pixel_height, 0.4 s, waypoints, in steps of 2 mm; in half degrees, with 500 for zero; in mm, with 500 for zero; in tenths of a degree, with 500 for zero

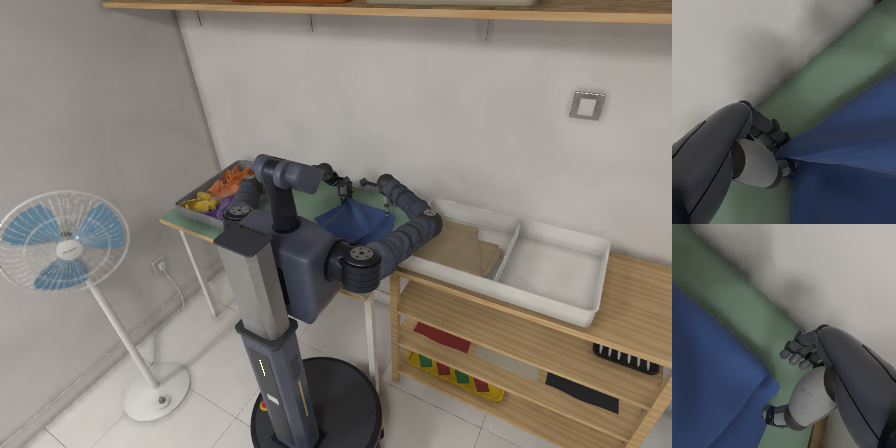R 135 1056 1482, -3 100 1, 41 0 91, 62, tips 15 8 124, 21 86 125, 4 86 125, -13 86 122, -28 88 109. L -50 1079 1613, 3 100 -2, -60 0 -80, 4, tips 17 -37 124, 21 -57 126, 4 -55 126, -13 -51 122, -27 -51 109. Base. Camera 1880, -6 60 80, 100 9 0

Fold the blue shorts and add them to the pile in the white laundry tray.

R384209415500500500501t500500500i500500500m500500500r500499500l500500500 L346199400501500500496t500485495i499510496m501505498r500501499l500500500 B500500500
